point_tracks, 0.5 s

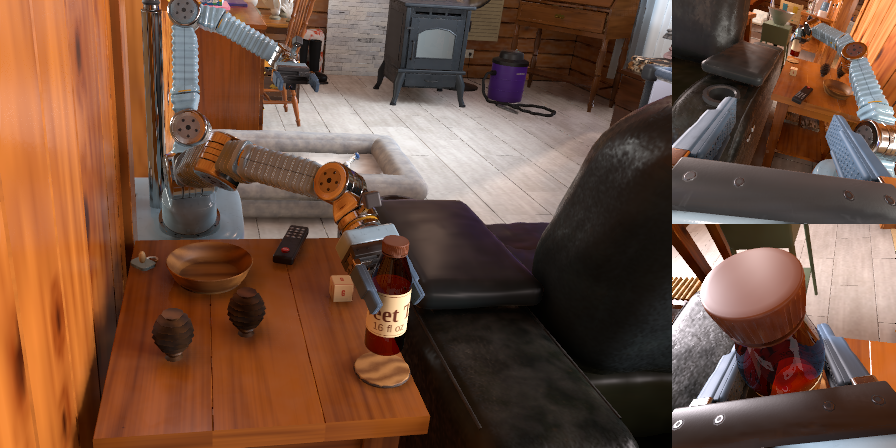R 91 115 1001, 38 80 -47, -87 14 -47, 67. L -106 -393 1842, 27 54 -79, -95 1 -31, 94. Camera 645, 7 -91 -40
0: (363.4, 234.5, 1.057)
1: (417.4, 292.2, 1.021)
2: (370.3, 303.1, 0.980)
10: (288.5, 69.2, 1.937)
11: (278.0, 83.3, 1.824)
12: (316.9, 85.4, 1.860)

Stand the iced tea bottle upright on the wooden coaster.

0: (363.0, 247.0, 1.061)
1: (412.4, 305.7, 1.020)
2: (374.8, 314.7, 0.988)
10: (288.4, 69.2, 1.937)
11: (277.8, 83.2, 1.824)
12: (316.7, 85.3, 1.860)
